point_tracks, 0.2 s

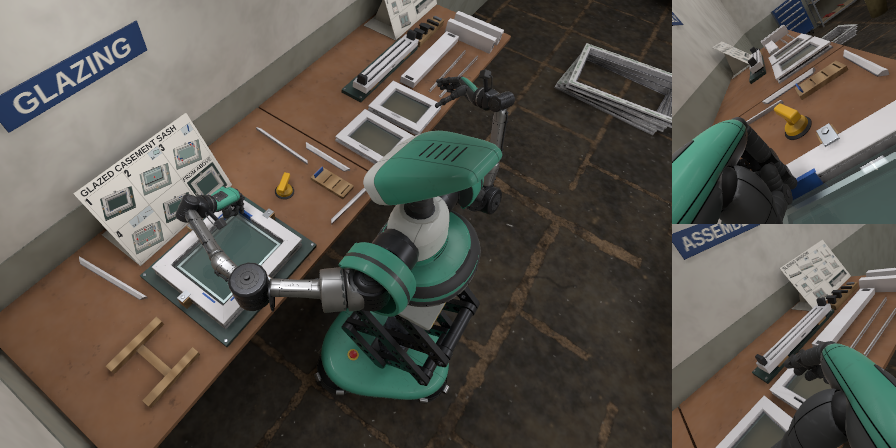R 351 -444 1454, -87 13 48, 18 -82 54, 96, tips 15 -12 123, 21 106 124, 4 106 125, -13 107 122, -28 104 102. L -312 -43 1405, 19 39 90, -57 79 -22, 0, tips 21 -44 81, 17 -47 124, 6 -44 74, -10 -41 66, -22 -39 60. Base. Camera 1263, 5 -54 -84
0: (474.5, 82.0, 1.396)
1: (437.5, 103.7, 1.423)
2: (439.1, 81.2, 1.485)
3: (0.015, -0.012, 0.123)
4: (0.021, 0.106, 0.124)
5: (0.004, 0.106, 0.125)
6: (-0.013, 0.107, 0.122)
7: (-0.028, 0.104, 0.102)
10: (224.7, 193.4, 1.297)
11: (238.1, 212.3, 1.403)
12: (241.9, 207.6, 1.408)
13: (0.021, -0.044, 0.081)
14: (0.017, -0.047, 0.124)
15: (0.006, -0.044, 0.074)
16: (-0.010, -0.041, 0.066)
17: (-0.022, -0.039, 0.060)
base: (0.000, 0.000, 0.000)

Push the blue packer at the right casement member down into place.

0: (474.5, 82.1, 1.396)
1: (437.4, 103.9, 1.423)
2: (439.1, 81.3, 1.485)
10: (224.2, 197.6, 1.306)
11: (237.5, 216.1, 1.412)
12: (241.3, 211.4, 1.416)
13: (0.021, -0.045, 0.081)
14: (0.017, -0.048, 0.125)
17: (-0.022, -0.039, 0.059)
